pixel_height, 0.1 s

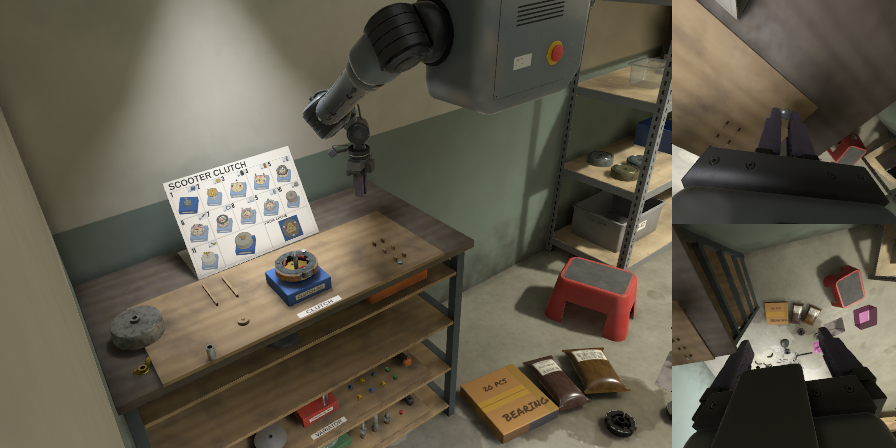R 493 518 1786, 0 100 0, 84 0 54, 94. L 28 774 1528, 0 100 0, 46 0 89, 14. Base. Camera 899, -3 50 86, 100 7 0

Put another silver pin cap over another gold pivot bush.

R489081380500500500500 L359190126500500500486 B514534500
